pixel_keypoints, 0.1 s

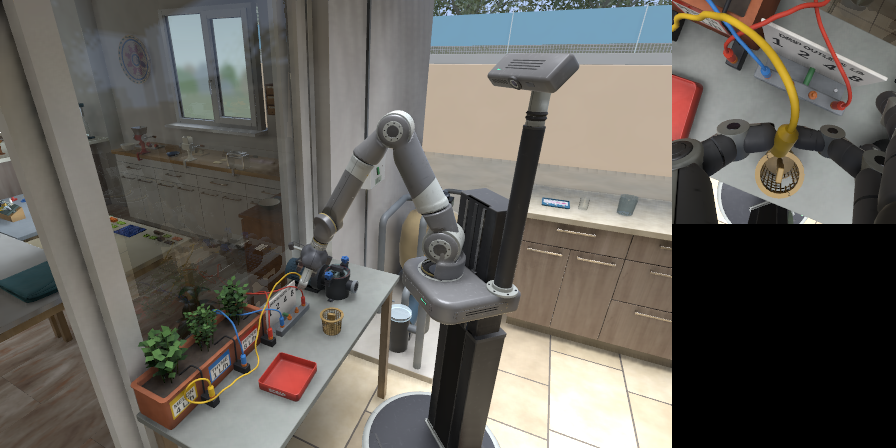R -128 225 1459, -37 83 42, 11 -42 90, 10, tips 0 -18 156, 30 95 176, 0 15 158, -30 95 176. Base. Camera 1018, -1 -91 -41

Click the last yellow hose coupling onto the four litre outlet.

R477555511465590523466585515t500523486i500500500m500465474r500500500 B500500500
